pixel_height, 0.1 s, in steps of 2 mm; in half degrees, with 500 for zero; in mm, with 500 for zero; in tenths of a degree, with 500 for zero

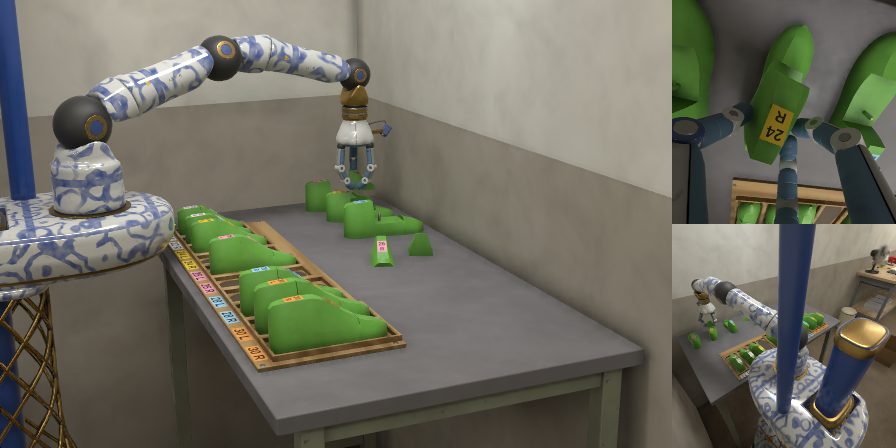R 36 512 2163, 0 100 -4, 5 -4 -100, 30, tips 0 -40 147, 10 11 147, -10 11 147. Base. Camera 1456, 0 27 96, 100 2 0

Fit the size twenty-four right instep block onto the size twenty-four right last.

R356188464499502497485t500519494i496487495m505488495 B500500500
